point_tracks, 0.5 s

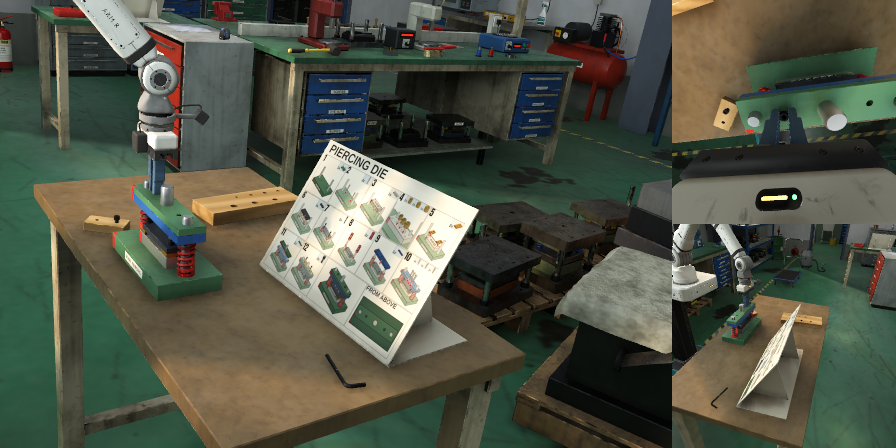R -361 -75 1429, -11 92 37, 51 37 -77, 12. Base. Camera 652, 11 -92 -37
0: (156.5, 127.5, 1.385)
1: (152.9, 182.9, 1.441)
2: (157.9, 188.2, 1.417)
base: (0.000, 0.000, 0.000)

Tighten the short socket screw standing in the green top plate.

0: (156.6, 126.6, 1.384)
1: (151.4, 180.9, 1.446)
2: (159.7, 188.6, 1.411)
